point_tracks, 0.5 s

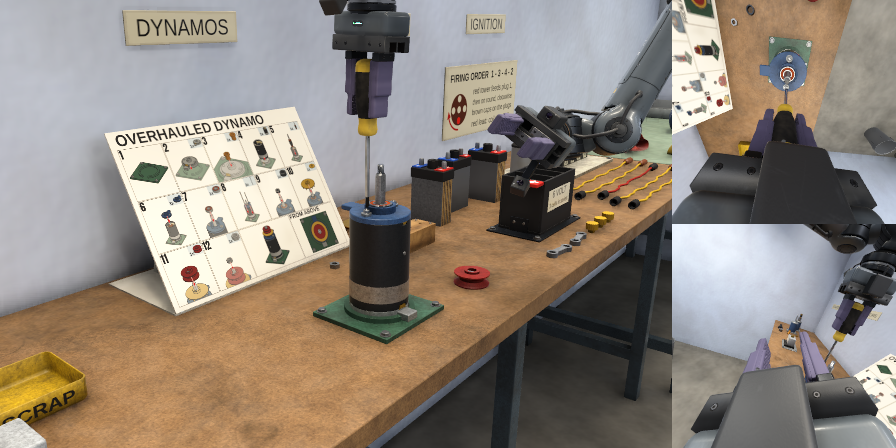R 246 -122 890, -60 9 -79, -64 -65 41, 44. L 42 -159 869, -3 96 29, 69 23 -68, 30. Base. Camera 427, -1 -95 -30
0: (542.2, 136.2, 0.985)
1: (529.7, 148.9, 0.876)
2: (495.0, 121.4, 0.903)
10: (370.6, 12.9, 0.833)
11: (379.8, 108.1, 0.852)
12: (353.1, 104.0, 0.886)
base: (0.000, 0.000, 0.000)

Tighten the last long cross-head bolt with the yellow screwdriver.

0: (542.3, 136.2, 0.984)
1: (529.8, 148.9, 0.876)
2: (495.1, 121.4, 0.903)
10: (368.1, 12.6, 0.837)
11: (373.5, 105.6, 0.871)
12: (359.6, 105.9, 0.865)
